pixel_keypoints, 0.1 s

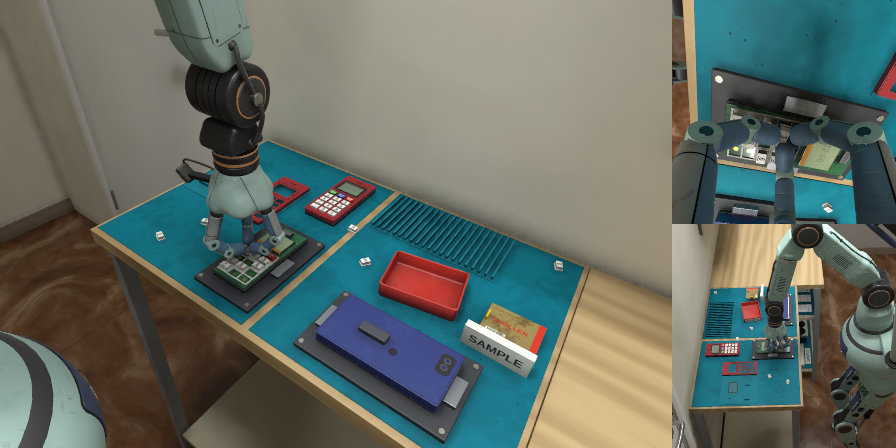R -137 39 664, -4 79 62, 78 -36 51, 9, tips 0 -12 133, 11 8 133, -10 7 133. Base. Camera 471, 4 -79 -61

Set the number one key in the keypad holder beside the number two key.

R403438500402543498420530502t500496500i503501500m497502500 B500500500
